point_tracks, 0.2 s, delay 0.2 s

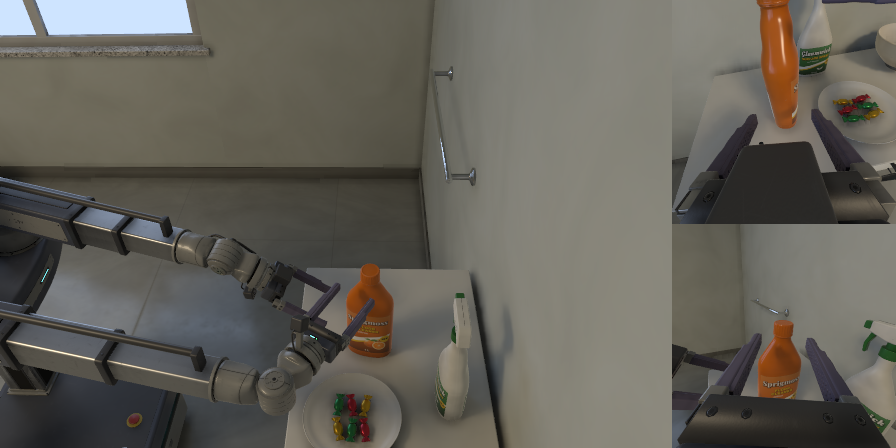R 30 140 1082, 54 -57 62, 84 34 -42, 65. L -24 178 1221, 87 46 19, -19 66 -73, 80. Camera 1065, -3 -75 -66
0: (315.6, 340.3, 1.008)
1: (332.2, 287.7, 1.100)
2: (370.2, 305.4, 1.064)
10: (274.7, 280.9, 1.198)
11: (319.2, 323.6, 1.185)
12: (328.5, 288.2, 1.258)

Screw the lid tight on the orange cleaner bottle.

done
